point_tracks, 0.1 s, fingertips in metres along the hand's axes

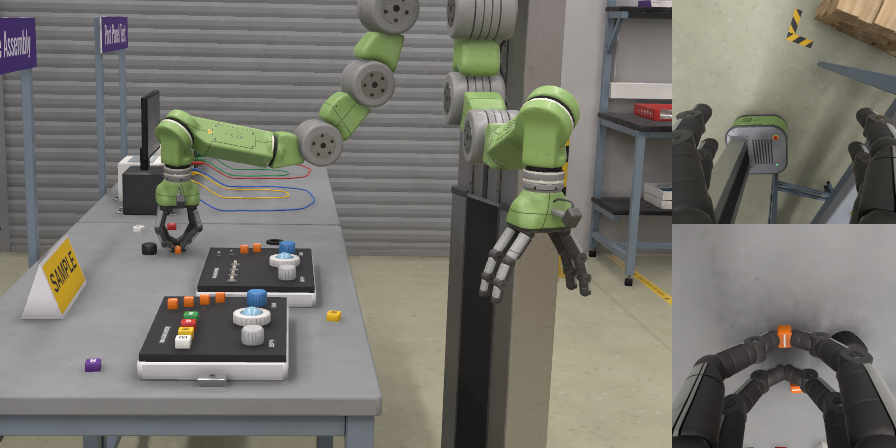R -348 43 2202, -6 94 33, -97 3 -26, 5, tips 19 -10 145, 18 12 145, -18 4 145, -18 -4 145. L 297 95 1493, -3 98 21, -94 5 -34, 126, tips 18 74 147, 18 -74 147, -18 -74 147, -18 74 147. Base. Camera 518, 2 -98 -20
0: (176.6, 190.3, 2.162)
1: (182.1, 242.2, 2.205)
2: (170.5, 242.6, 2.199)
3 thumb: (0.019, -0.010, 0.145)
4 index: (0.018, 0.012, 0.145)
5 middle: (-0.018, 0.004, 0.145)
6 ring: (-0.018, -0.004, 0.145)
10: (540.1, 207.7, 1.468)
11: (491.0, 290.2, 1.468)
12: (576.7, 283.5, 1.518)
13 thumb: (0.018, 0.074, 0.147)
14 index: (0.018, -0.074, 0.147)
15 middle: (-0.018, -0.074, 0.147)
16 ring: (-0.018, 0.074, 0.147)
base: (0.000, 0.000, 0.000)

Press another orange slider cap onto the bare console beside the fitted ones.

0: (176.7, 189.5, 2.161)
1: (180.9, 241.4, 2.204)
2: (171.8, 241.7, 2.198)
3 thumb: (0.018, 0.029, 0.114)
4 index: (0.018, -0.041, 0.095)
5 middle: (-0.018, -0.045, 0.092)
6 ring: (-0.018, 0.045, 0.093)
10: (539.9, 207.6, 1.468)
11: (490.9, 290.1, 1.468)
12: (576.6, 283.4, 1.518)
